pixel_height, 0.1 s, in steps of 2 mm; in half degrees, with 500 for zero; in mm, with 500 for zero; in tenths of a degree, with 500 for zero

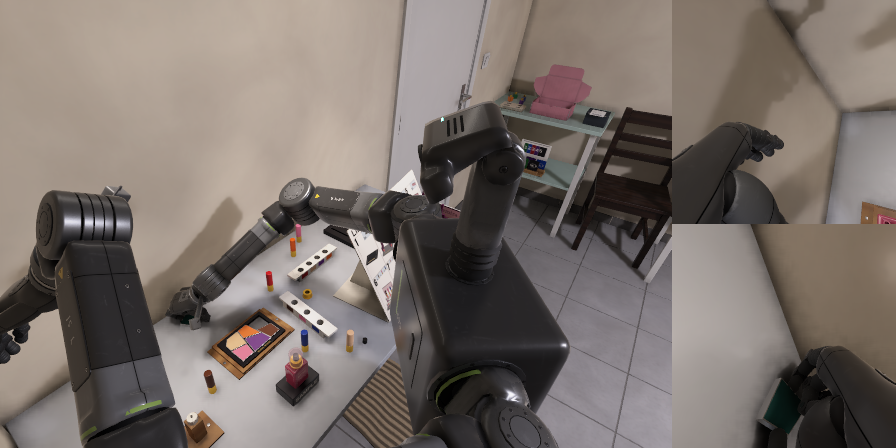R -403 883 759, 2 97 26, -100 0 8, 24, tips 16 20 106, 17 73 107, 6 44 69, -10 40 62, -21 40 55. L -362 435 341, 0 100 0, 100 0 4, 96, tips 15 12 123, 21 -106 124, 4 -106 125, -13 -107 122, -28 -104 102. Base. Camera 1732, 1 58 81, 100 -1 0

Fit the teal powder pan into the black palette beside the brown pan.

R191319425500500500485t500505499i501495499m500500496r500500497l500500498 L061338649 B500500500
